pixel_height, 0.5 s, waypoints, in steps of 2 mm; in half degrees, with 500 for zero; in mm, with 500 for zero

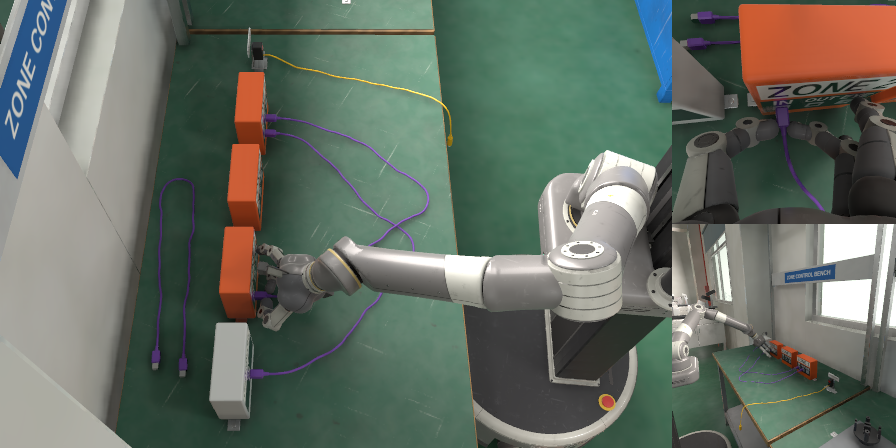R -137 1295 578, -59 80 15, 16 -7 99, 10, tips 0 -19 158, 30 95 176, 0 14 159, -30 94 176. Camera 2192, 0 87 50, 100 -1 0

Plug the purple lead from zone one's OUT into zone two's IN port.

R266295448500501499490t500515491i500500500m500479487r500500500
